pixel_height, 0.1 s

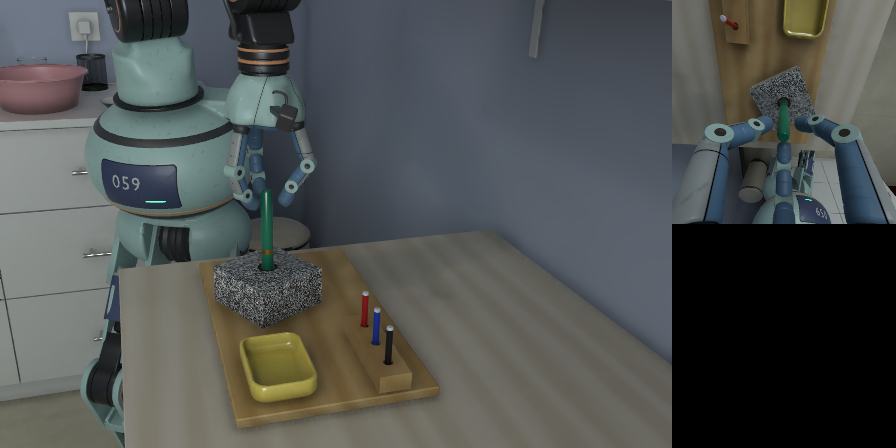R -80 283 785, 0 100 0, -99 0 15, 30, tips 0 -23 146, 20 11 147, -20 11 146. Base. Camera 446, 1 38 93, 100 -2 0

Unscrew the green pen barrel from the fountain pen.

R265175186501534500501t500500500i500500500m500500500 B500500500
